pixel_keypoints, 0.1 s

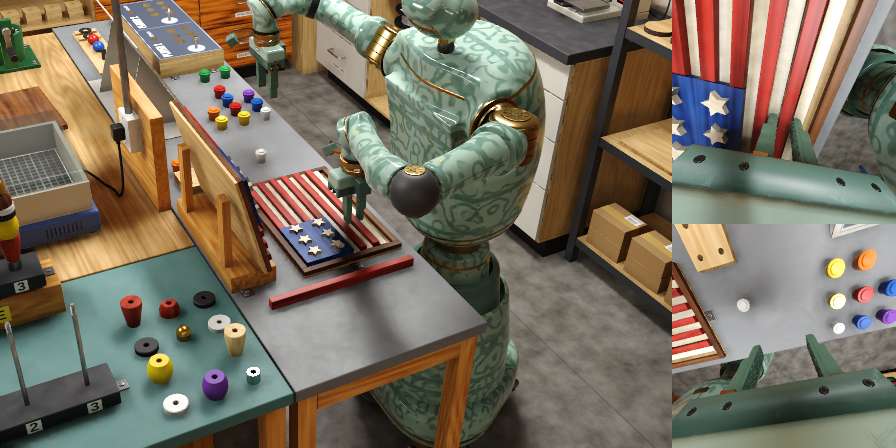R -172 -341 2124, -3 82 57, -46 -52 72, 60. L 39 -19 1893, -2 83 56, 88 -25 41, 20. Base. Camera 1101, 3 -82 -57

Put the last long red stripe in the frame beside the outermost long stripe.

R430228500 L518416500526481501507489499 B500500500
